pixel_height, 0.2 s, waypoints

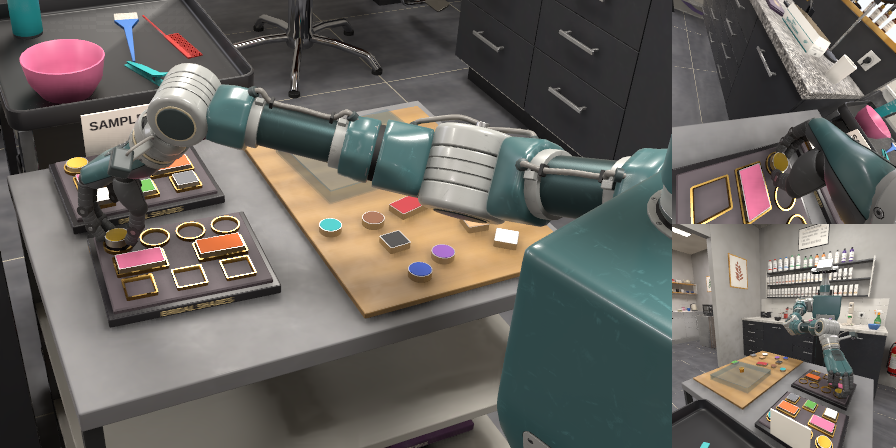R -247 691 955, 1 100 -1, -91 1 42, 23, tips 15 28 124, 24 66 125, 6 66 125, -10 42 56, -22 42 51. Camera 734, 2 57 82, 100 -4 0

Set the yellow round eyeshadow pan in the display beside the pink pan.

R117234039500500500485t501512497i499493498m500494498r501500500l500500500
